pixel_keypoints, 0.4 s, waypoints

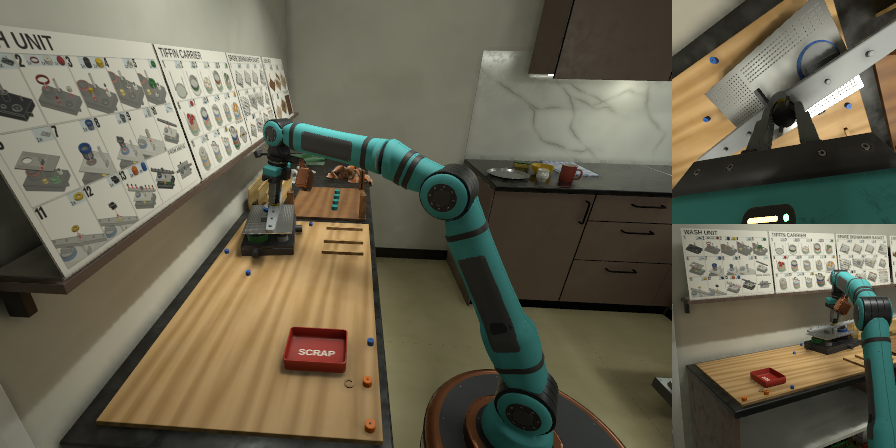R -211 -90 1170, -16 88 45, 31 -39 87, 29. Camera 579, 2 -91 -42

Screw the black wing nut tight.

R441410501432465487443453513
